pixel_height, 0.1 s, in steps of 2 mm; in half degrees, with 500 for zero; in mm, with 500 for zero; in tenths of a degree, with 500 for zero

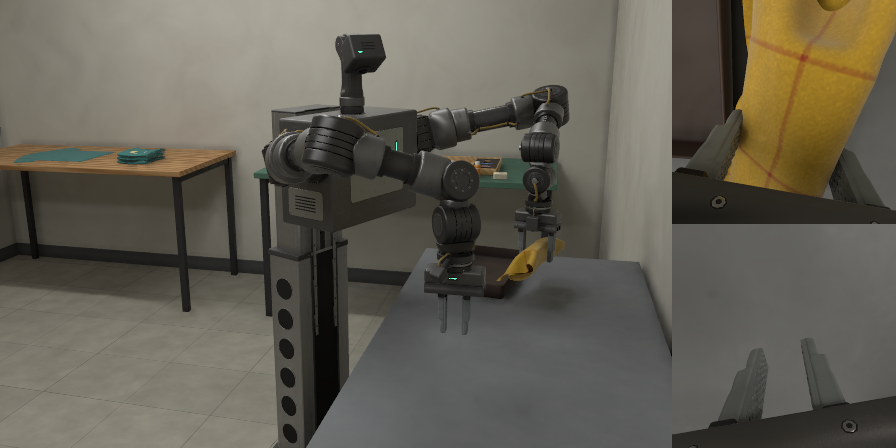R 219 556 1298, 0 100 0, -96 0 30, 30. L 519 580 1819, 1 100 0, 83 -1 -55, 63. Base. Camera 1487, -1 26 97, 100 2 0

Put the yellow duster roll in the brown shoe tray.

R453326465 L535254454500500500490 B500500500
